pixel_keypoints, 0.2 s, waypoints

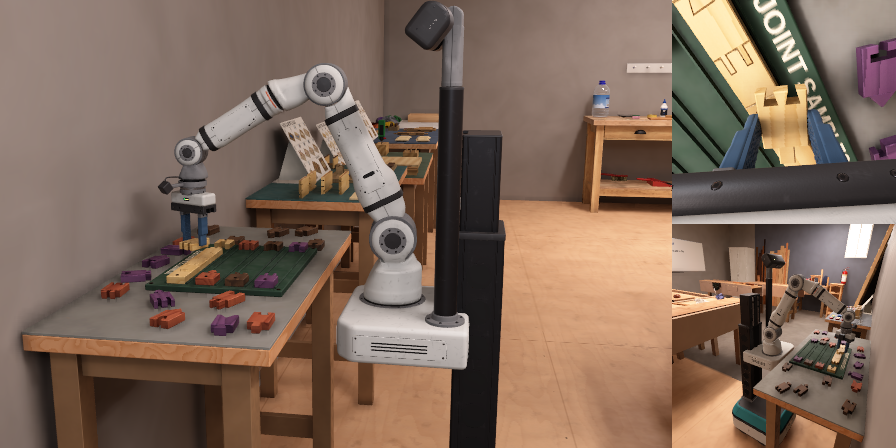R -357 39 1868, 0 98 20, -84 -11 53, 43. Base. Camera 505, 0 -98 -21

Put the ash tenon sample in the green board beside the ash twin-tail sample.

R369448535380517539363514531 B500500500
